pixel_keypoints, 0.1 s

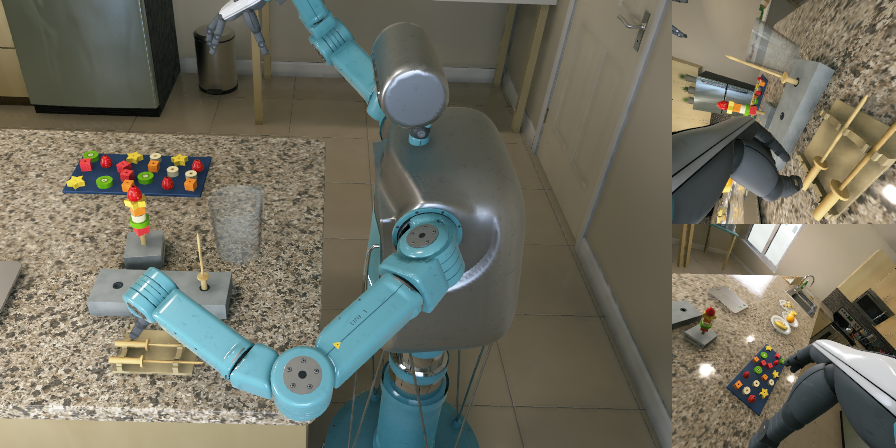R -222 -398 1472, -3 79 62, -100 -2 -3, 96, tips 15 -12 123, 21 106 124, 4 106 125. L -374 189 1217, -48 69 54, 1 62 -79, 14, tips 15 -26 124, 15 -67 125, 6 -43 74. Base. Camera 991, 4 -78 -62

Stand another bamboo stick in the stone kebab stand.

R399160500 L324595502298665499303642503t500500500i500501500m500500500 B500500500
